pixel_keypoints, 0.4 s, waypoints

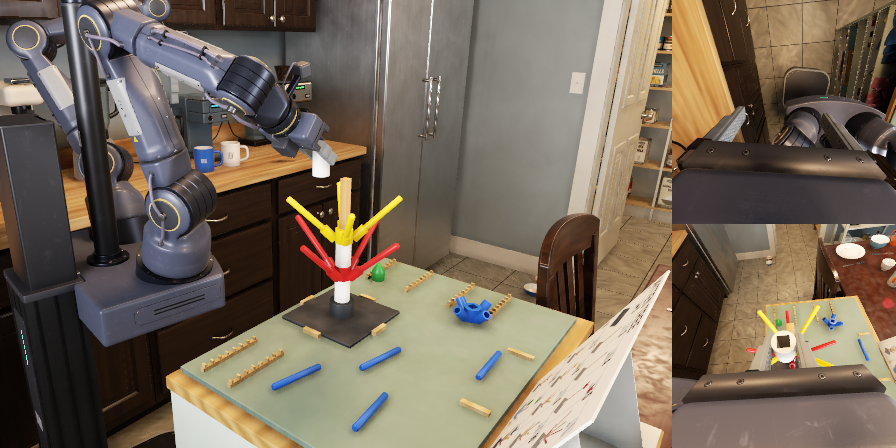R -26 -125 993, 49 38 79, 77 23 -59, 31. L -465 -344 1461, -2 94 33, 67 26 -70, 110. Base. Camera 580, 2 -94 -33

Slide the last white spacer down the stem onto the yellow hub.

R477349541505397528514399546 L325240500340313500318306500 B500500500
